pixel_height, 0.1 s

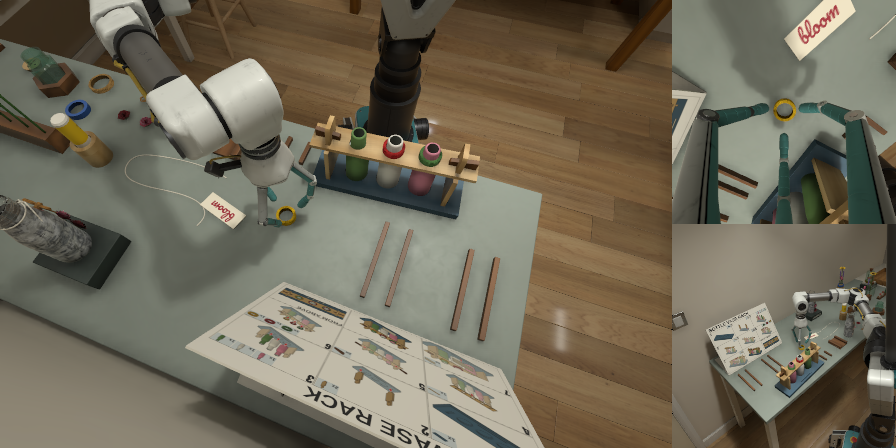R -120 609 313, 0 100 0, 28 0 96, 53, tips 0 -33 199, 28 16 200, -29 17 200. Base. Camera 656, -2 91 41, 100 2 0

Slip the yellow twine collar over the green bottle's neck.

R284212022500501501501t500500500i499500500m500500500 B500500500
